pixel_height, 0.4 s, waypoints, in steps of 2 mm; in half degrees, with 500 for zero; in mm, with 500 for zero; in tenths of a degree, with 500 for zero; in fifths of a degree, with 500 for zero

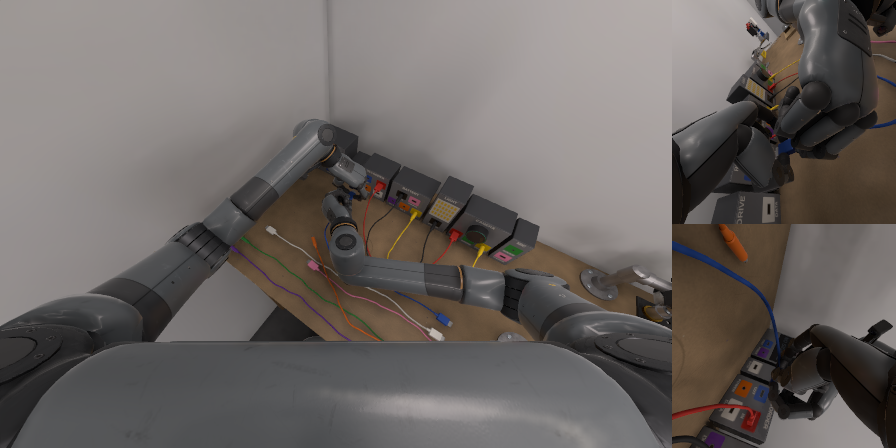R 34 520 406, 52 36 78, -83 -3 56, 0, tips 25 43 122, 25 60 122, 6 35 76, -12 33 68. L 51 535 436, 12 99 11, -93 7 36, 6, tips 16 -30 107, 25 -59 109, 6 -45 64, -13 -42 57. Base. Head 0 58. Camera 1439, 0 85 53, 100 0 0

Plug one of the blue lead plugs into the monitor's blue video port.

R347199460500500500500t502521489i499486495m500500500r500500499 L352194453500500500504t500504500i500498500m500500500r500501501 B500500500
